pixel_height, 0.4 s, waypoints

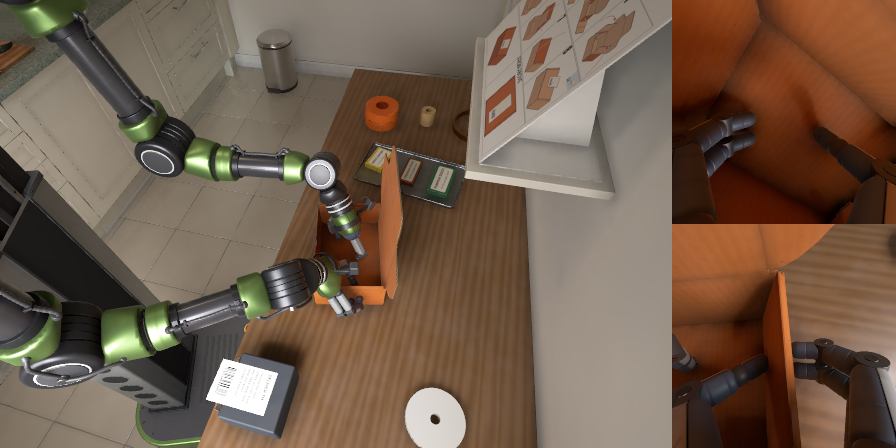R 19 783 383, 59 81 -4, -3 -2 -100, 19, tips 0 -22 128, 12 14 128, -12 14 128. L 5 800 534, 9 99 7, 49 1 -87, 60, tips 0 40 137, 12 -37 139, -12 -38 138. Base. Camera 812, -3 80 60, 100 4 0

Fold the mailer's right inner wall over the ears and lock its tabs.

R358296029500500500483t500513495i500494498m500495499 L349246004500501499498t500498501i500500500m500503502 B501500500
